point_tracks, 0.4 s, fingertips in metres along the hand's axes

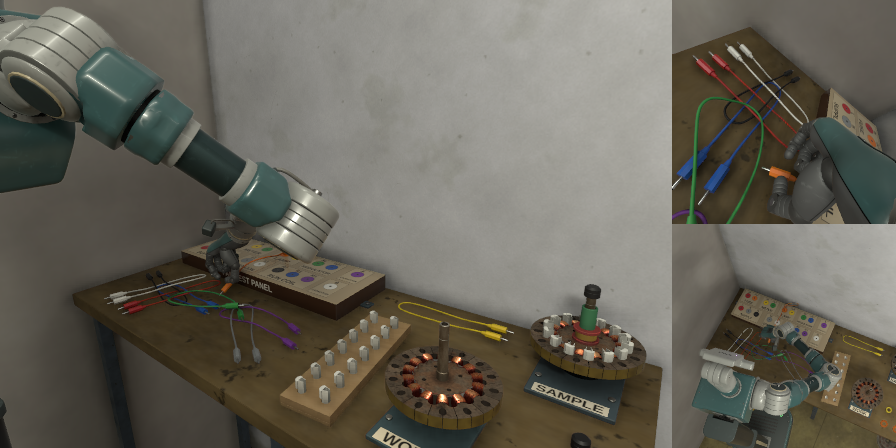R -270 141 1015, 2 97 25, -79 -14 60, 12, tips 17 28 106, 17 66 108, 6 43 74, -10 41 66, -21 39 60. Base. Camera 439, -3 -96 -28
0: (218.6, 233.8, 0.985)
1: (227.4, 283.0, 1.006)
2: (219.0, 280.0, 1.025)
3 thumb: (0.017, 0.028, 0.106)
4 index: (0.017, 0.066, 0.108)
5 middle: (0.006, 0.043, 0.074)
6 ring: (-0.010, 0.041, 0.066)
7 little: (-0.021, 0.039, 0.060)
base: (0.000, 0.000, 0.000)

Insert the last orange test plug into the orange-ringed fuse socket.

0: (221.5, 241.5, 0.996)
1: (230.5, 289.9, 1.016)
2: (222.1, 287.0, 1.035)
3 thumb: (0.018, 0.028, 0.106)
5 middle: (0.006, 0.044, 0.073)
7 little: (-0.021, 0.039, 0.059)
